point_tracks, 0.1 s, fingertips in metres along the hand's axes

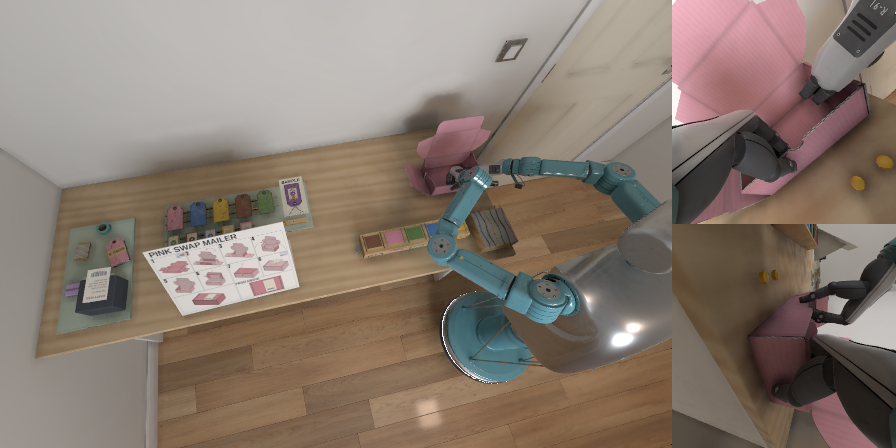R 601 -240 1353, -16 -28 95, -98 15 -12, 22, tips 15 40 124, 21 79 125, 4 75 125. L 482 -157 1291, 0 47 88, 20 86 -46, 0, tips 15 -39 124, 20 -51 125, 4 -52 125. Base. Camera 1151, 2 -41 -91
0: (490.5, 171.1, 1.239)
1: (477.5, 167.2, 1.355)
2: (468.6, 168.5, 1.350)
3 thumb: (0.015, 0.040, 0.124)
4 index: (0.021, 0.079, 0.125)
5 middle: (0.004, 0.075, 0.125)
10: (461.6, 167.1, 1.185)
11: (452.0, 187.2, 1.286)
12: (450.2, 183.3, 1.295)
13 thumb: (0.015, -0.039, 0.124)
14 index: (0.020, -0.051, 0.125)
15 middle: (0.004, -0.052, 0.125)
base: (0.000, 0.000, 0.000)

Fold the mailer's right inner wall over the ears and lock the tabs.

0: (490.1, 168.6, 1.239)
1: (479.2, 168.0, 1.359)
2: (466.7, 169.8, 1.353)
3 thumb: (0.016, 0.023, 0.124)
4 index: (0.022, 0.084, 0.125)
5 middle: (0.005, 0.080, 0.125)
10: (461.0, 167.5, 1.188)
11: (451.5, 187.6, 1.289)
12: (449.6, 183.8, 1.298)
13 thumb: (0.017, -0.067, 0.111)
14 index: (0.020, -0.034, 0.117)
15 middle: (0.005, -0.046, 0.123)
